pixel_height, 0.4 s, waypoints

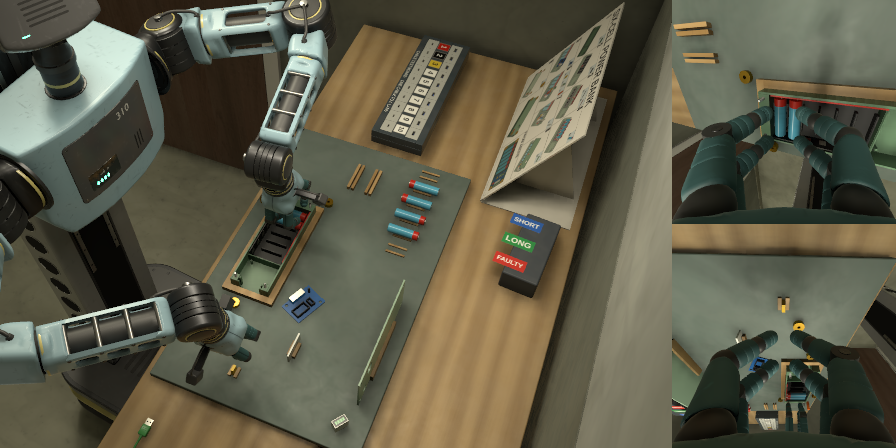R -176 1095 573, 11 95 29, -93 -1 36, 12, tips 19 -14 131, 19 14 131, -19 14 131, -19 -14 131. L -89 1117 878, 11 95 30, -36 32 -87, 22, tips 19 19 131, 19 -19 131, -19 -19 131, -19 19 131. Base. Camera 1199, 0 80 60, 100 0 0

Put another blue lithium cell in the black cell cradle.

R232340104500500500499t500500500i500500500m500500500r500500500 L372201082477501509501i500499500m500500500r500500500 B500500500
